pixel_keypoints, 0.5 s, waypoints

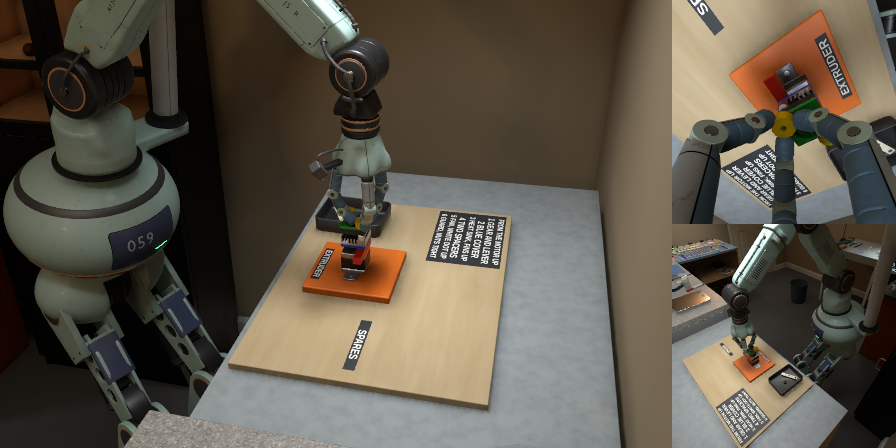R 43 -11 1193, 3 87 49, -20 -47 86, 17, tips 0 -18 147, 15 9 147, -13 8 147. Base. Camera 717, -3 -87 -49

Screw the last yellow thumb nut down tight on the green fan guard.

R524389499520493508530487491t500514494i485489492m512492492 B500500500
